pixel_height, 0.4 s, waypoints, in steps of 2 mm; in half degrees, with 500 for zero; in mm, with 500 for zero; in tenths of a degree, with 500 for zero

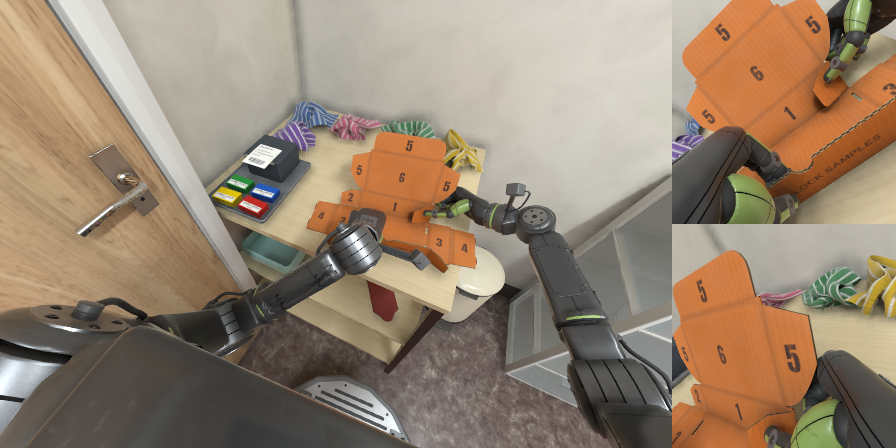R 235 492 445, -88 47 6, 8 1 100, 6, tips 17 32 123, 17 62 125, 6 45 63, -10 43 56, -22 42 51. L 85 506 355, 5 98 21, -29 21 -93, 0, tips 15 -41 124, 23 -53 126, 7 -53 124, -10 -41 58, -21 -40 53. Base. Camera 1335, 0 78 63, 100 0 0

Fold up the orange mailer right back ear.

R433209422501476500512t498491501i498507500m500499509r500498505l501497506 L370242410499500501500t506464479i495520489m498517490r499497498l500498498 B500500500
